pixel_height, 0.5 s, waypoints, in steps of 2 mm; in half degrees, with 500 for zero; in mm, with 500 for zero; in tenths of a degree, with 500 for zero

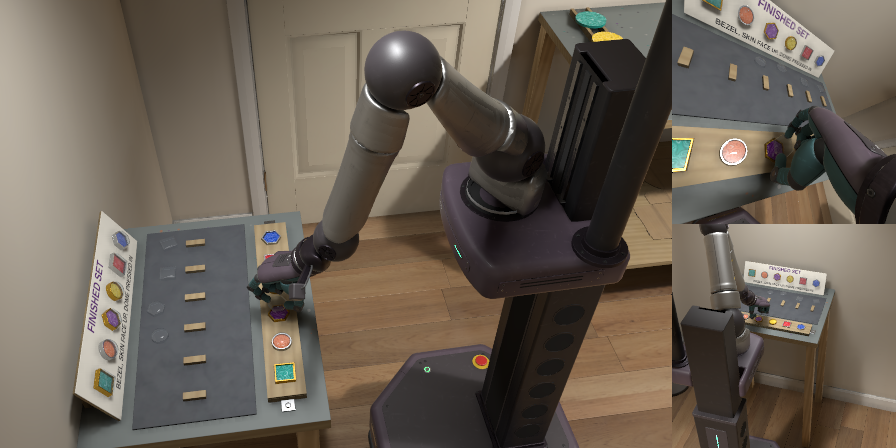R -118 1036 840, 0 100 0, -93 0 37, 16, tips 18 26 106, 18 68 108, 7 45 64, -10 41 58, -22 41 53. Base. Camera 1917, -1 70 71, 100 1 0

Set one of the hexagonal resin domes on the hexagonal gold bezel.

R279311430500501500485t500503499i501496499m500499501r500500500l500500500 B500500500
